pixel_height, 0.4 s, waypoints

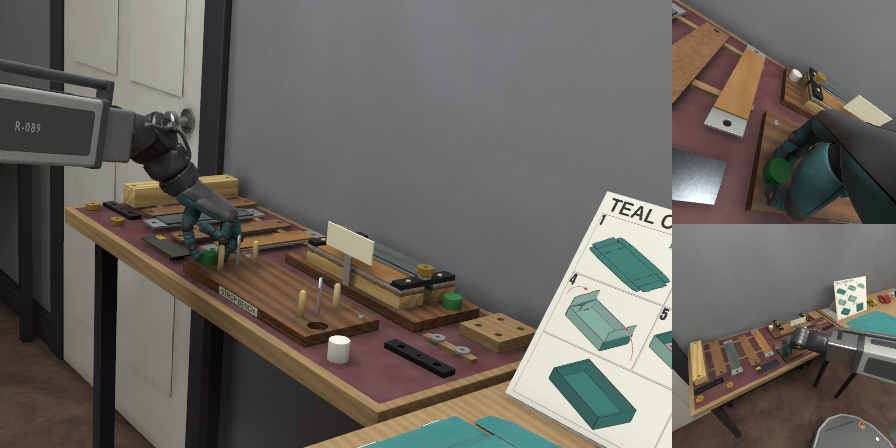R -171 491 1449, -1 100 3, 95 0 32, 29, tips 14 25 122, 24 69 124, 6 69 123, -8 29 64, -18 31 57. Base. Camera 527, 2 28 96, 100 -9 0

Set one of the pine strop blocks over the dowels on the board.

R209252036499500500505t500498500i500503500m500502500r499501506l500500509 B500499500
